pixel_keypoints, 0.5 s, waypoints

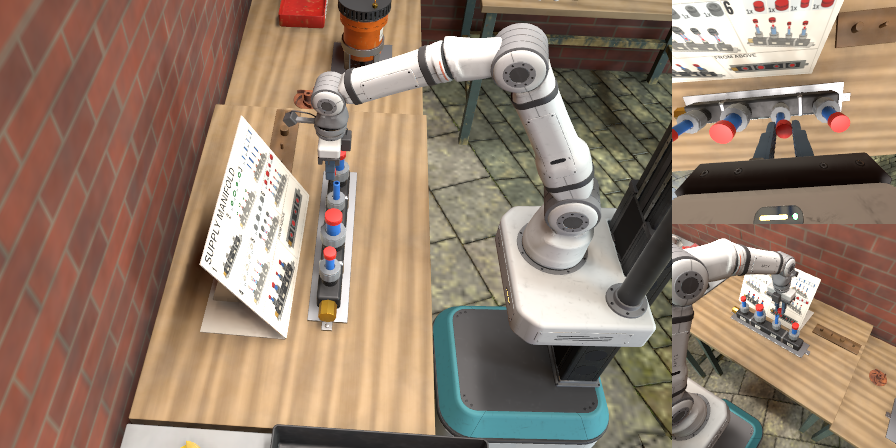R -12 -124 1490, 0 62 79, 7 -78 62, 22. Base. Camera 1276, 1 -63 -78

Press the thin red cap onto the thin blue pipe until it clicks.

R496368500495433502496417498 B500500500
